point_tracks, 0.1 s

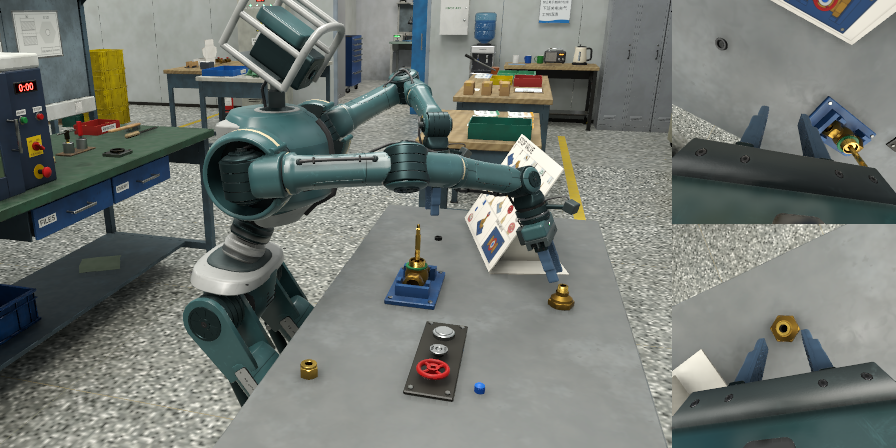R 470 103 1352, 37 92 12, -44 29 -85, 48. L 241 -41 1574, 0 95 33, 11 32 -94, 42. Base. Camera 1434, -1 -95 -32
0: (534.9, 219.3, 1.338)
1: (555.7, 265.4, 1.381)
2: (551.1, 276.4, 1.323)
10: (433.7, 159.7, 1.535)
11: (434.3, 210.3, 1.545)
12: (427.9, 202.9, 1.603)
base: (0.000, 0.000, 0.000)

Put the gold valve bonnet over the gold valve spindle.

0: (534.9, 219.4, 1.337)
1: (555.7, 265.4, 1.380)
2: (551.0, 276.5, 1.323)
10: (435.8, 165.5, 1.584)
11: (434.8, 214.5, 1.595)
12: (431.5, 206.9, 1.653)
